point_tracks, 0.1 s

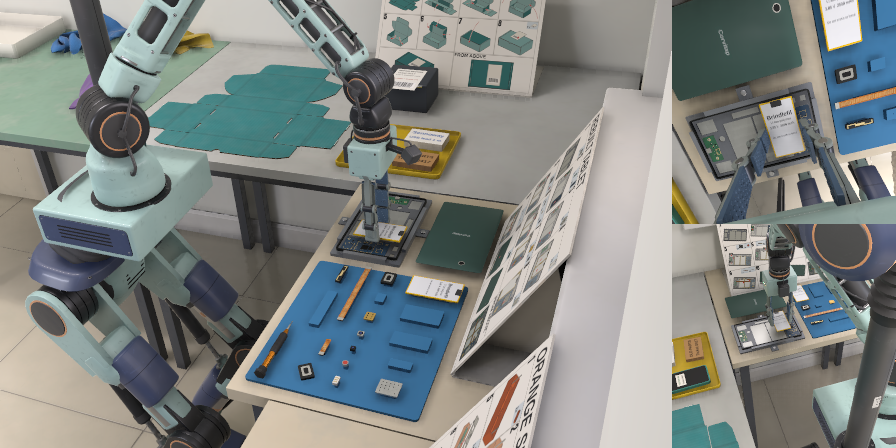R 78 -4 1425, 8 82 56, -37 55 -75, 49. Base. Camera 1642, -8 -82 -57
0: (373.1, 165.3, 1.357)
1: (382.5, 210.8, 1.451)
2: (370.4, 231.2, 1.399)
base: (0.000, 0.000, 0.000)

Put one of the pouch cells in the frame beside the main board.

0: (369.4, 162.8, 1.380)
1: (378.5, 207.8, 1.473)
2: (366.8, 227.2, 1.423)
